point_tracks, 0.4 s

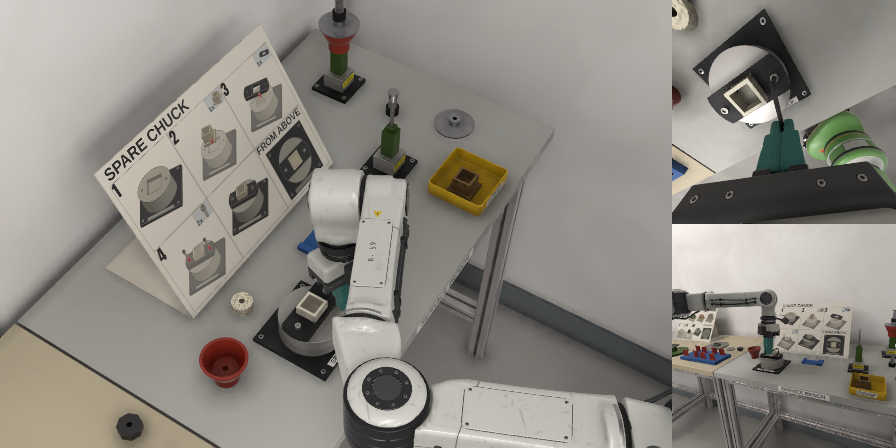R 18 121 1486, 8 71 70, 81 -45 37, 4. Base. Camera 1320, 0 -64 -77
0: (340.7, 247.4, 1.402)
1: (340.2, 305.1, 1.481)
2: (352.7, 297.6, 1.490)
base: (0.000, 0.000, 0.000)

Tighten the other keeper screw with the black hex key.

0: (328.2, 251.0, 1.398)
1: (323.6, 307.4, 1.478)
2: (336.4, 305.7, 1.481)
